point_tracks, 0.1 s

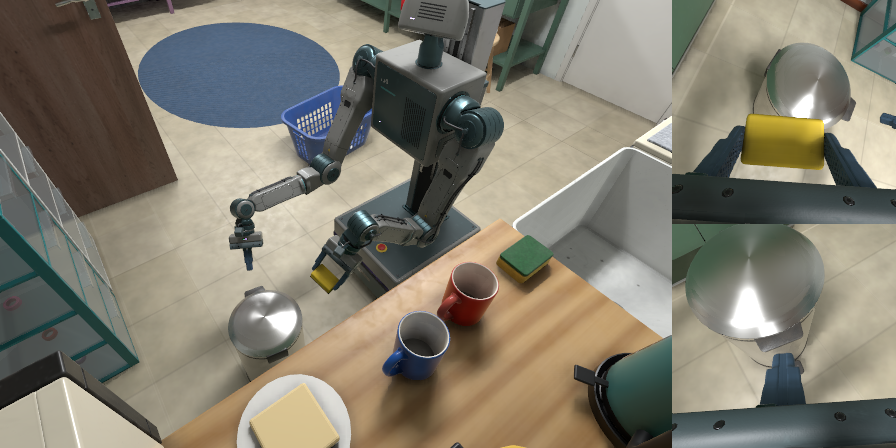R -307 152 1365, 8 98 18, -99 9 -8, 0. L -29 159 1168, -50 74 45, -72 -64 25, 79. Camera 1548, 0 -67 -74
0: (244.5, 232.8, 1.343)
1: (251.4, 265.4, 1.366)
2: (245.8, 266.0, 1.364)
10: (345.6, 247.2, 1.114)
11: (313.8, 264.4, 1.181)
12: (337.2, 286.4, 1.156)

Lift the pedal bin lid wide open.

0: (245.2, 236.1, 1.356)
1: (252.1, 268.4, 1.379)
2: (246.5, 268.9, 1.377)
10: (345.4, 251.0, 1.127)
11: (315.0, 268.8, 1.192)
12: (335.8, 288.5, 1.170)
